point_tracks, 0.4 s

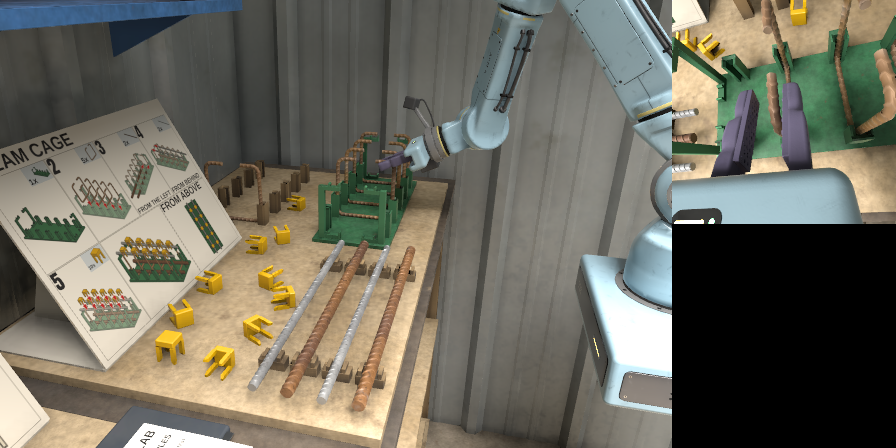R 104 -125 1122, -88 30 37, 26 -35 90, 21. Base. Camera 468, 0 -92 -39
0: (443.4, 139.7, 1.077)
1: (384.8, 163.5, 1.104)
2: (388.4, 158.3, 1.140)
base: (0.000, 0.000, 0.000)

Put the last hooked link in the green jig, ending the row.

0: (447.6, 123.2, 1.062)
1: (388.1, 147.7, 1.088)
2: (391.6, 143.0, 1.125)
